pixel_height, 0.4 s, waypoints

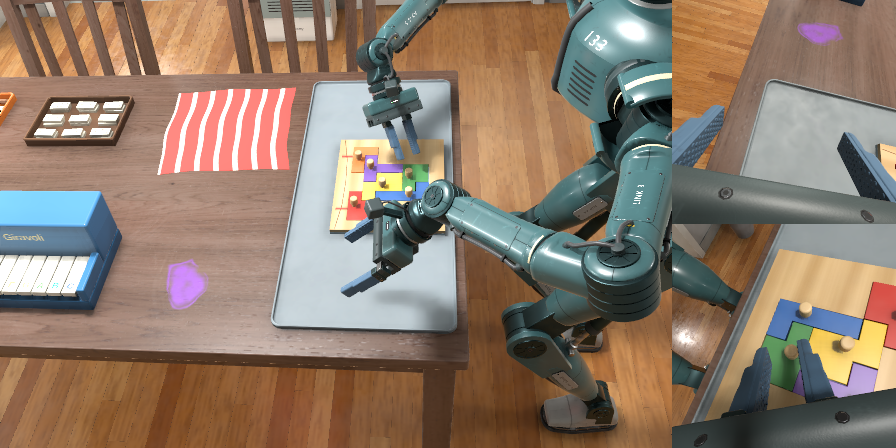R 66 994 1107, 27 75 -60, -91 0 -42, 26. L -52 925 759, -75 66 3, 6 2 100, 110. Base. Camera 1073, -6 74 67, 100 8 0

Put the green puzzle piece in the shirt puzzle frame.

R414110145501531500558 L350261149500502500500 B500500500
